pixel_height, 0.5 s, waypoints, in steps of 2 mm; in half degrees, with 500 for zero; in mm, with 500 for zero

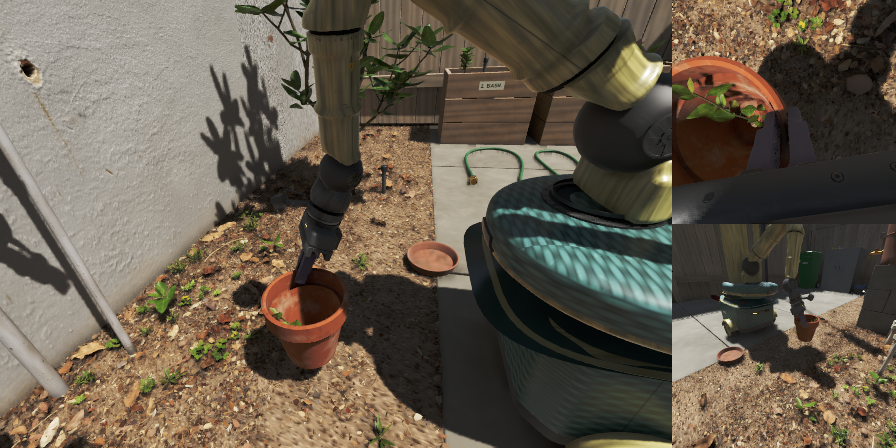R -92 391 472, -41 90 -13, -21 5 98, 10. Camera 586, -3 51 86, 100 6 0

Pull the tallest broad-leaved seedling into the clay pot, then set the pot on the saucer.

R356228105496552498490
